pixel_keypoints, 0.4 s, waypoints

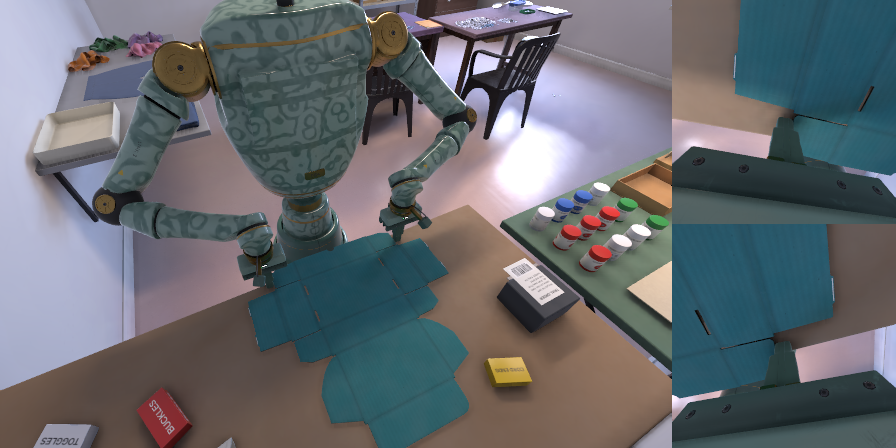R -182 160 835, 2 69 72, -92 29 -25, 0. L 186 39 938, 4 68 73, -92 32 -24, 0. Base. Camera 723, -2 -69 -72

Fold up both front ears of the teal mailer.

R426531476439572479432576479 L564476500556520499561517499 B500500500
